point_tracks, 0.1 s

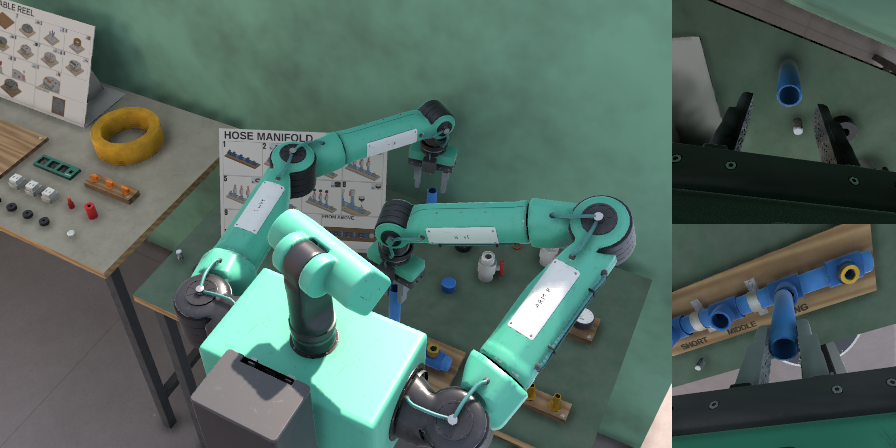R 123 144 1598, 5 69 72, 78 43 -46, 24. L 239 -99 1940, 3 70 72, 94 22 -26, 56. Base. Camera 1443, -5 -70 -71
0: (394.8, 253.7, 1.511)
1: (385.8, 287.1, 1.608)
2: (402.8, 296.9, 1.587)
10: (432.4, 147.4, 1.854)
11: (444.2, 186.9, 1.930)
12: (415.2, 180.7, 1.949)
base: (0.000, 0.000, 0.000)

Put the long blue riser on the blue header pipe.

0: (394.6, 259.4, 1.515)
1: (390.0, 295.2, 1.606)
2: (397.8, 299.7, 1.597)
10: (432.5, 147.4, 1.854)
11: (444.3, 186.9, 1.930)
12: (415.2, 180.7, 1.950)
